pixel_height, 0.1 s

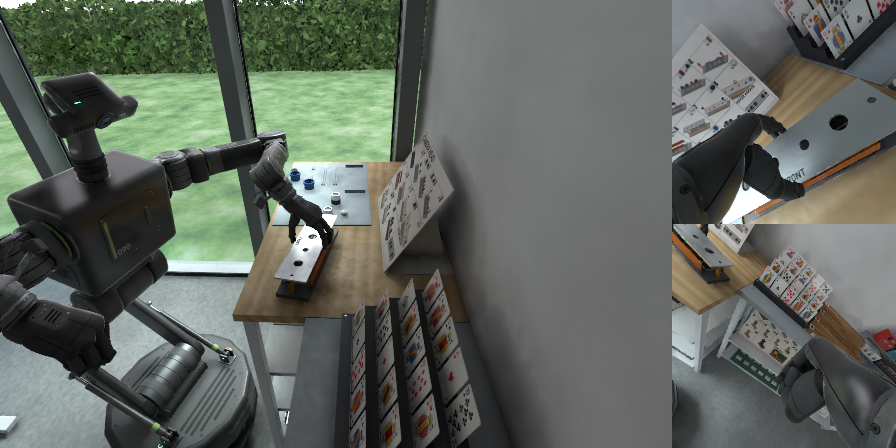R -400 488 350, 0 100 0, 100 0 0, 0, tips 21 44 80, 17 48 125, 6 43 74, -10 40 66, -22 39 59. L -92 581 793, 1 100 1, -97 1 24, 80, tips 15 0 124, 24 -95 126, 6 -96 125, -10 -42 56, -22 -41 51. Base. Camera 654, -1 55 83, 100 3 0

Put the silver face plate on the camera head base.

R099359166t500500500i500500500m500500500r500500500l500500500 L308241072500500500485t501476500i499512502m500512500r500500500l501501500 B500500500
